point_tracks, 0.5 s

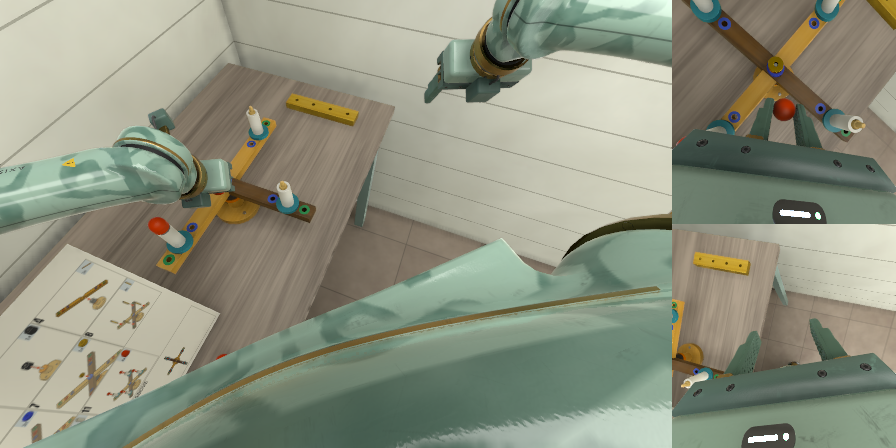R 204 -228 483, -3 -4 100, 100 -4 3, 68. L -232 -75 529, -7 -4 100, 99 -11 6, 28. Base. Camera 638, 0 -47 -89
0: (491.5, 54.6, 0.363)
1: (425.9, 94.2, 0.482)
2: (475.5, 92.8, 0.484)
10: (185.4, 176.3, 0.410)
11: (227.8, 183.0, 0.531)
12: (202.2, 185.5, 0.528)
base: (0.000, 0.000, 0.000)

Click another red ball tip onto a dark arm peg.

0: (491.5, 54.6, 0.363)
1: (425.9, 94.1, 0.482)
2: (475.5, 92.8, 0.484)
10: (221.4, 175.6, 0.396)
11: (260.6, 185.6, 0.514)
12: (250.6, 183.4, 0.516)
